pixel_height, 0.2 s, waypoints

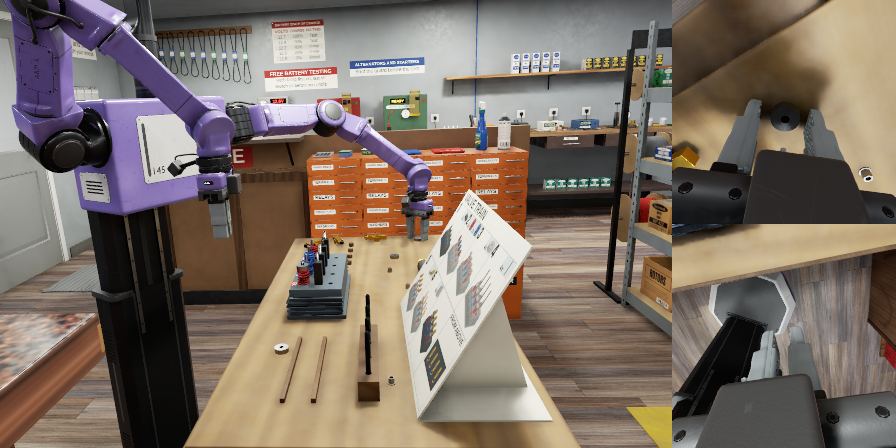R -244 247 961, 1 100 0, -7 0 -100, 13. L 249 446 1554, 0 100 0, 72 0 -69, 43. Base. Camera 474, -1 25 97, 100 5 0

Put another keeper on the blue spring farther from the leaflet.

R219230229500500501500 L417235026
